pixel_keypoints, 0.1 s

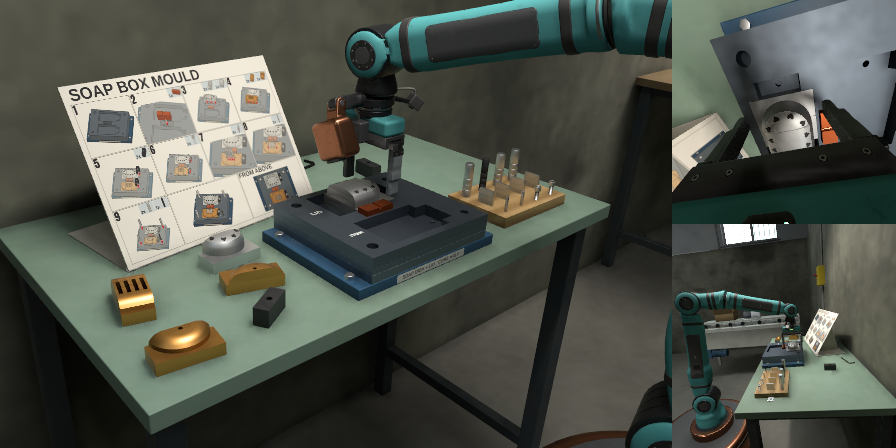R 60 -81 1171, -3 91 42, 65 34 -68, 102. Camera 1332, 3 -91 -42

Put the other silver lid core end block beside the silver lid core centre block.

R530299475501387474552414479
